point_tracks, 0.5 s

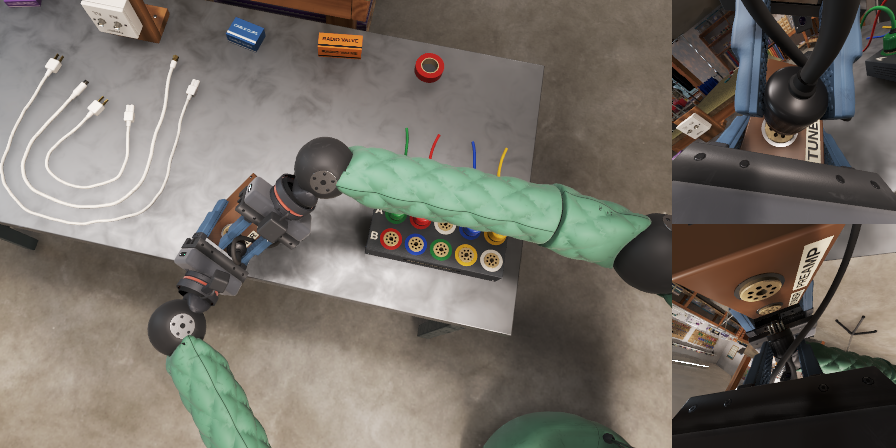R -160 38 809, -70 57 44, 72 55 43, 32. L -172 -6 882, 38 -82 44, 60 58 55, 75. Camera 967, 1 -27 -96
0: (284.2, 203.1, 0.757)
1: (222.7, 238.0, 0.798)
2: (248.7, 255.1, 0.821)
10: (203.9, 278.5, 0.829)
11: (256.0, 234.8, 0.908)
12: (217.8, 203.5, 0.855)

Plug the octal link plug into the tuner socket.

0: (284.1, 195.5, 0.776)
1: (225.1, 235.8, 0.809)
2: (245.9, 249.6, 0.828)
10: (203.7, 278.7, 0.828)
11: (253.9, 233.2, 0.904)
12: (219.6, 205.3, 0.857)
